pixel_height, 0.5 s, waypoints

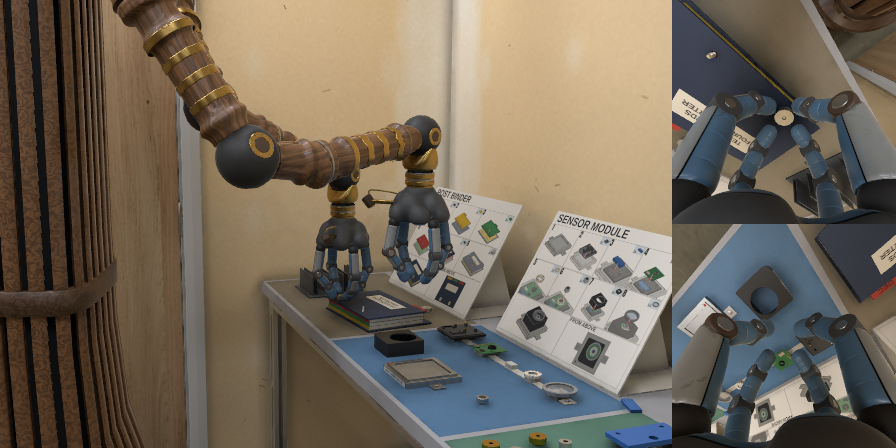R 168 366 1643, -1 100 1, 90 0 43, 40, tips 0 -30 179, 30 0 179, 0 29 178, -30 0 179. L 16 467 1896, 0 100 1, -91 0 -41, 35, tips 0 27 179, 27 0 179, 0 -27 179, -27 0 179. Base. Camera 525, 0 16 99, 100 0 0

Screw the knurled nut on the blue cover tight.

R416271159500500500501t500500500i500500500m500500500r500500500 L342290058500389501501t500500500i500500500m500499501r500500500
